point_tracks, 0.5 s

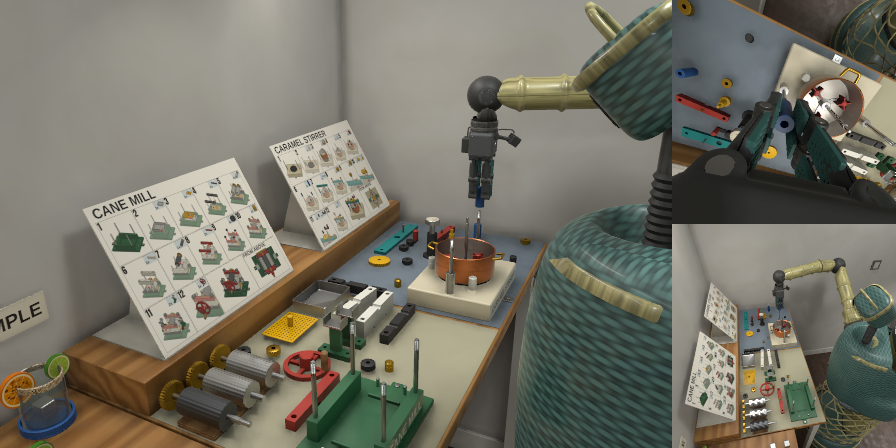R 356 -83 1391, 3 94 33, -40 32 -86, 18. Base. Camera 632, -3 -94 -34
0: (482.3, 140.9, 1.351)
1: (480.7, 187.2, 1.407)
2: (478.0, 191.2, 1.375)
base: (0.000, 0.000, 0.000)

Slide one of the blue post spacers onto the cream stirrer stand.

0: (481.9, 144.3, 1.354)
1: (480.1, 190.6, 1.408)
2: (477.8, 194.0, 1.381)
